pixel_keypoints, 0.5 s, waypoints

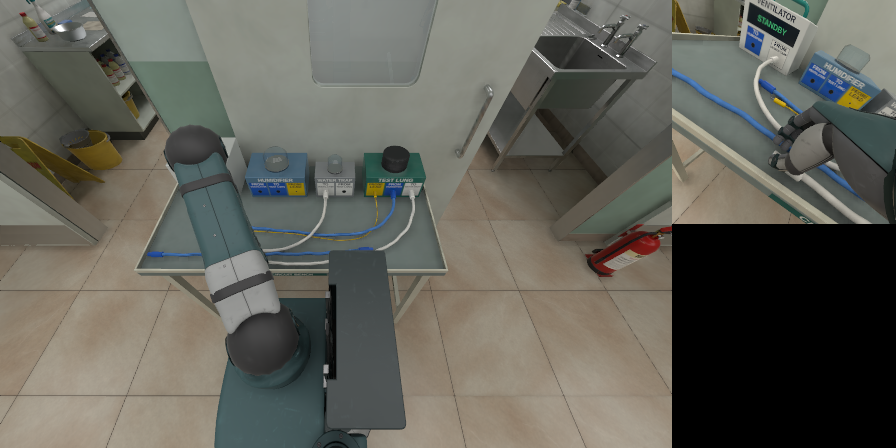R -317 129 953, -30 55 78, -8 -83 55, 16, tips 15 32 125, 24 62 126, 7 63 127. Base. Head -90 54. Camera 885, 0 -58 -81

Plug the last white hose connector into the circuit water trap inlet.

R408531510407559511408550504t500503500i500497500m500496499 B500500500 E501500
